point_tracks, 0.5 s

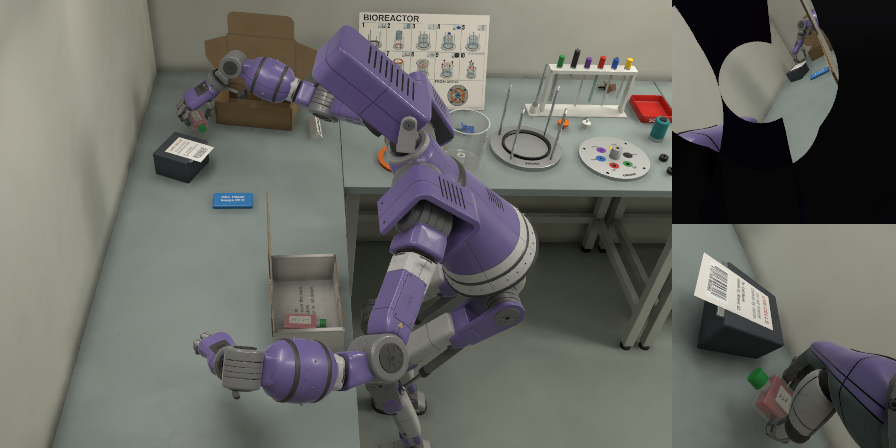R -415 -314 2206, -21 49 85, -88 29 -38, 42, tips 15 18 125, 21 75 125, 4 75 125, -12 74 122. L -225 290 1476, -13 62 77, 51 71 -49, 96, tips 15 12 123, 21 -104 125, 4 -106 125, -13 -107 122. Base. Camera 2137, 4 -74 -67
0: (198.0, 92.3, 2.104)
1: (205.8, 115.5, 2.218)
2: (186.0, 120.3, 2.194)
3: (0.015, 0.018, 0.125)
4: (0.021, 0.075, 0.125)
5: (0.004, 0.075, 0.125)
6: (-0.012, 0.074, 0.122)
10: (223.2, 338.0, 1.384)
11: (235.3, 391.9, 1.448)
12: (210.2, 345.1, 1.505)
13: (0.015, 0.012, 0.123)
14: (0.021, -0.104, 0.125)
15: (0.004, -0.106, 0.125)
16: (-0.013, -0.107, 0.122)
base: (0.000, 0.000, 0.000)

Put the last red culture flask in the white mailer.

0: (199.9, 86.2, 2.084)
1: (205.3, 110.6, 2.194)
2: (190.2, 114.3, 2.176)
3: (0.015, 0.030, 0.123)
4: (0.021, 0.069, 0.124)
5: (0.004, 0.073, 0.125)
6: (-0.012, 0.072, 0.122)
10: (223.1, 338.0, 1.384)
11: (235.3, 391.9, 1.448)
12: (210.2, 345.1, 1.505)
13: (0.015, 0.012, 0.124)
14: (0.021, -0.105, 0.125)
